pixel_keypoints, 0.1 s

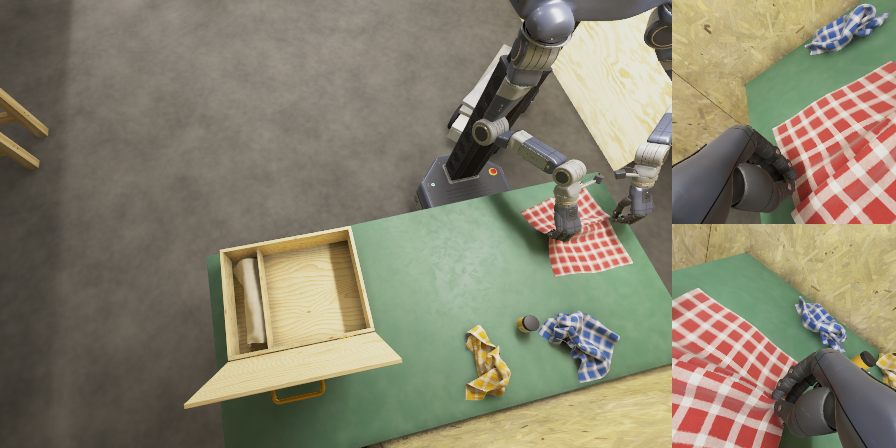R 759 25 1230, 9 39 92, 24 89 -40, 0, tips 15 47 122, 23 57 125, 4 55 125, -12 50 122, -27 52 109. L 969 -22 1251, -8 43 90, -25 -88 40, 0, tips 15 -43 124, 22 -53 126, 4 -50 125, -13 -51 122, -28 -53 109. Base. Camera 2060, 0 -39 -92

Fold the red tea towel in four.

R739488500t505526486i497481492m500491496r500500500l500500500 L805463502774482504779494500t500510500i500492500m500491500r500493500l500493500 B500500500
